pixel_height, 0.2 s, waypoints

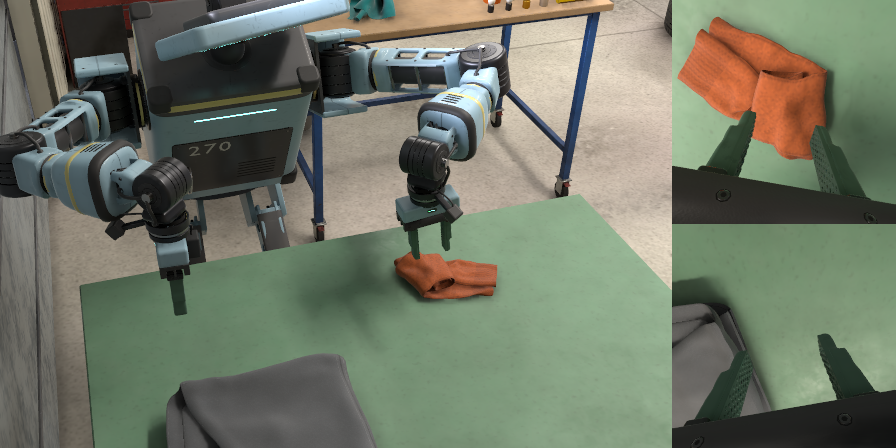R -264 927 1075, 2 100 -9, -24 9 97, 61. L 181 1003 1303, 12 99 3, -95 12 -28, 51. Base. Camera 1091, 0 59 81, 100 0 0

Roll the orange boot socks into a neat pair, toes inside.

R178295163 L437248082497501511500 B500500500
